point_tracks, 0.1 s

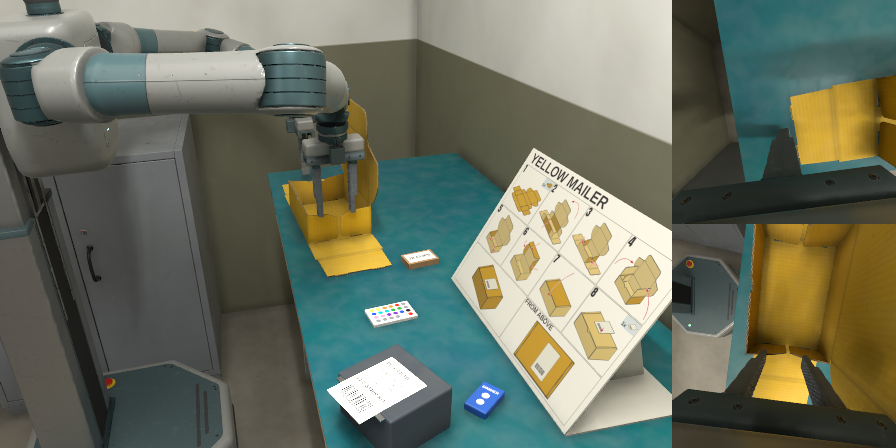R 1 -36 1285, 4 90 44, 97 -14 19, 64. L -91 -160 1672, 5 90 43, 24 41 -88, 0. Base. Camera 612, -5 -90 -44
0: (332.8, 157.8, 1.232)
1: (317.4, 210.0, 1.277)
2: (352.8, 204.9, 1.293)
10: (301.6, 130.0, 1.620)
11: (305.1, 170.2, 1.663)
12: (303.8, 168.0, 1.681)
base: (0.000, 0.000, 0.000)

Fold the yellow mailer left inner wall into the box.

0: (333.2, 162.0, 1.236)
1: (317.7, 214.1, 1.280)
2: (353.4, 209.0, 1.296)
10: (301.0, 136.6, 1.622)
11: (304.6, 176.7, 1.665)
12: (303.2, 174.4, 1.683)
